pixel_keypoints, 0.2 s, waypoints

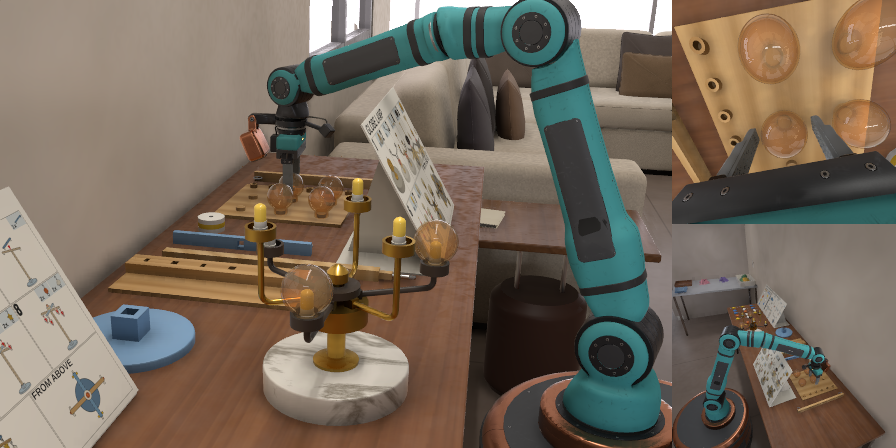R -100 -87 1770, -2 95 32, -13 31 -94, 73. Base. Camera 537, 2 -95 -32

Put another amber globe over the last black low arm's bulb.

R454362499457435495451448505 B500500500
